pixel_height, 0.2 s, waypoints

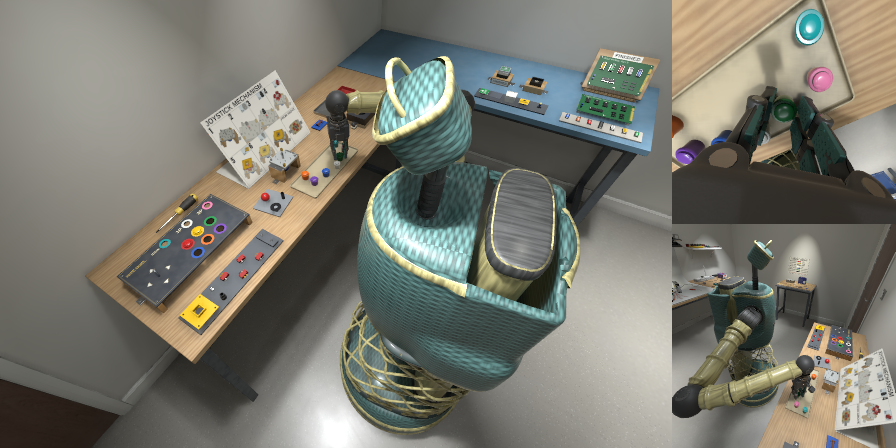R -32 938 1111, 0 100 0, 99 0 17, 30. Base. Camera 980, -4 79 61, 100 5 0

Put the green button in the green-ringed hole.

R338149056500499500471
